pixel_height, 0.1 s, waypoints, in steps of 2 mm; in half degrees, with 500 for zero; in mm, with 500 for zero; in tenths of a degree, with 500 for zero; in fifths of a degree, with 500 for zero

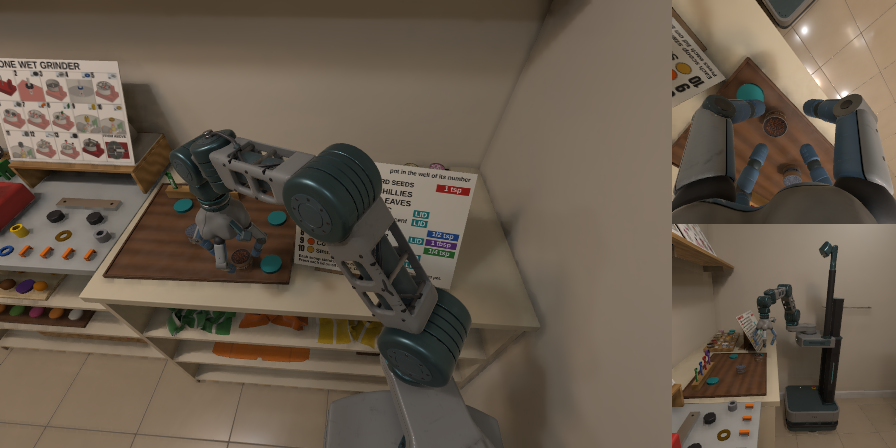R -239 580 437, -1 100 0, -100 -1 0, 74, tips 0 -46 158, 47 0 157, 0 47 157, -46 0 158. Base. Head 5 48. Camera 1566, 0 74 67, 100 0 0

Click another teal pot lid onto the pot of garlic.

R234250493500500499501i500500500m500500500r500500500 B584501511 E499500
